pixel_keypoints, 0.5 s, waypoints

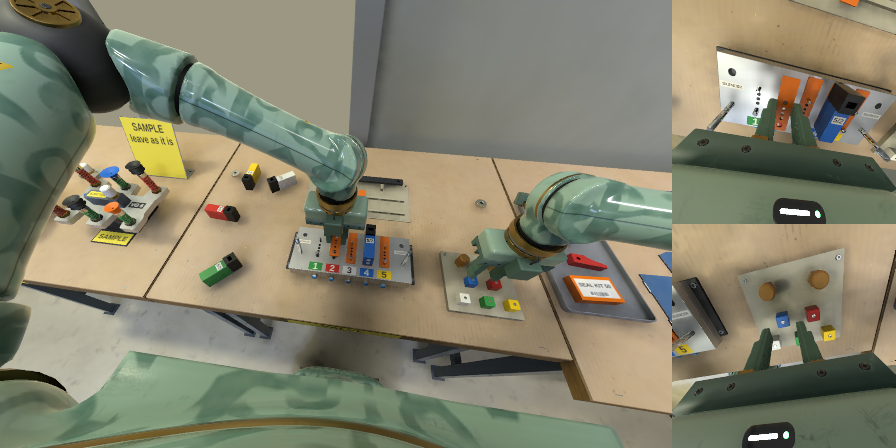R 296 98 448, 0 58 82, 99 10 -7, 34. L 1 30 496, 0 58 82, 99 11 -7, 21. Base. Camera 497, 0 -58 -82

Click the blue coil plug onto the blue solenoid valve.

R684529515630570512658576512 L499470510503521511494520508 B500501500
